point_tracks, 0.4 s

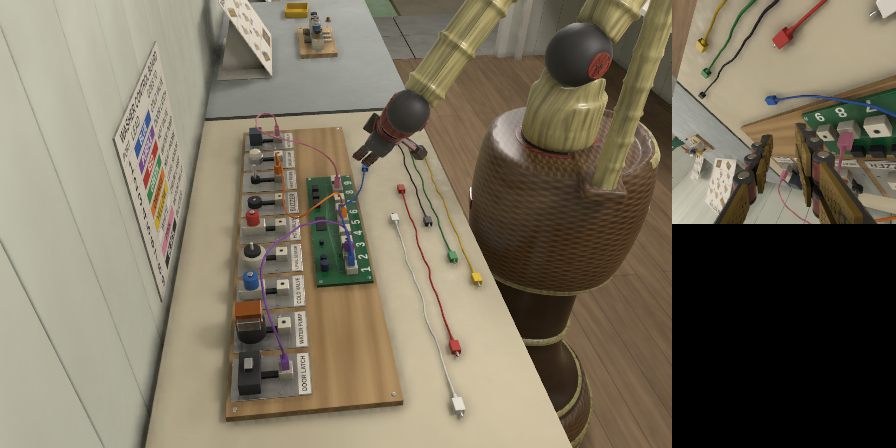R 74 -172 1324, -23 15 96, -51 82 -25, 27. Base. Camera 807, -1 -79 -62
0: (381.7, 135.5, 1.208)
1: (371.0, 142.6, 1.329)
2: (361.2, 158.4, 1.318)
base: (0.000, 0.000, 0.000)

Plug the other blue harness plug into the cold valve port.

0: (365.9, 122.3, 1.258)
1: (370.4, 137.7, 1.378)
2: (352.9, 144.4, 1.373)
